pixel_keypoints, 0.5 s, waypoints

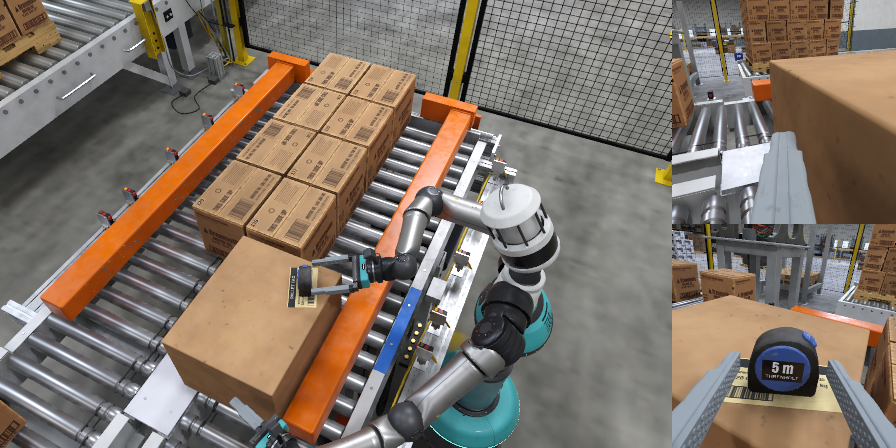R -51 139 1332, -98 13 14, -1 -76 65, 80. L -236 425 1204, -74 -42 52, 66 -60 45, 0. Camera 2165, 0 -65 -76

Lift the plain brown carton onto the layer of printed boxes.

R535527528490541550491526519 L434814500404759501396773499
